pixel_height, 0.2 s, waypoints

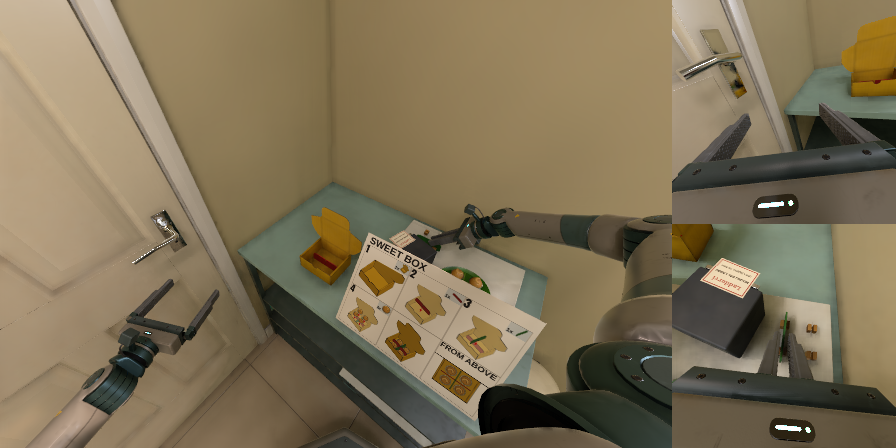R 375 704 645, -51 75 41, 62 0 78, 15. L -409 624 382, 16 18 97, 98 11 -18, 128. Base. Camera 755, 0 69 72, 100 0 0

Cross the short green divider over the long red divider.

R433240051500500500486 L191289131500500500500 B500500500
